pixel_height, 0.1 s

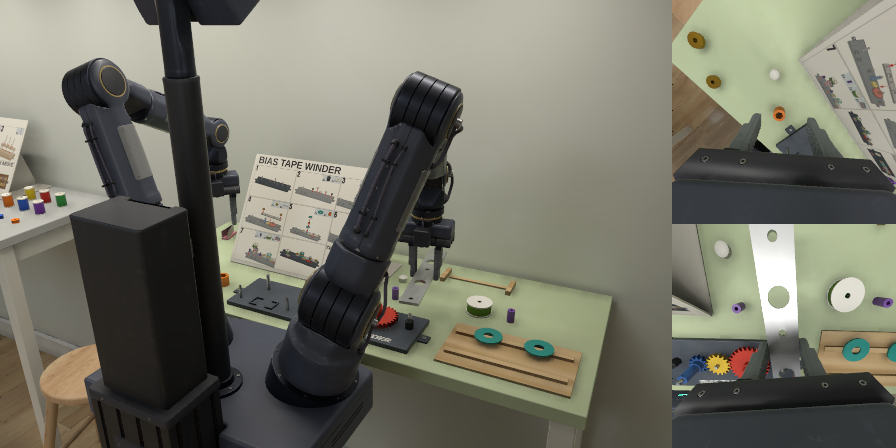R 179 560 1119, 0 100 0, 93 -1 -38, 40. L -300 512 1327, 0 100 0, 96 0 28, 61. Base. Camera 663, -1 37 93, 100 2 0

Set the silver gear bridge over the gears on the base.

R418272107500482500490 L218220151 B500500500
